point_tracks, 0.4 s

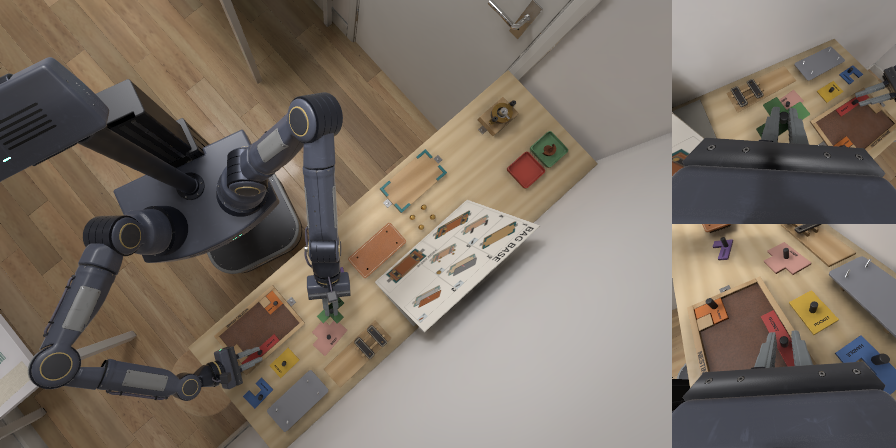R -251 413 1179, 73 -15 66, 28 96 -9, 21. L -13 241 1044, 6 81 58, -100 9 -2, 12. Base. Camera 1256, 1 -10 -100
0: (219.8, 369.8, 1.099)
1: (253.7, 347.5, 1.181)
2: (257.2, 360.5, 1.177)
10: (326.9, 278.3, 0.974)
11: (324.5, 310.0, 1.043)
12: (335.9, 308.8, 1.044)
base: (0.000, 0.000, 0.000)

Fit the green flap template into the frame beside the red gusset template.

0: (190.7, 371.5, 1.058)
1: (230.4, 355.3, 1.138)
2: (230.7, 369.3, 1.134)
10: (309.4, 298.6, 0.965)
11: (310.2, 329.0, 1.035)
12: (317.4, 328.3, 1.035)
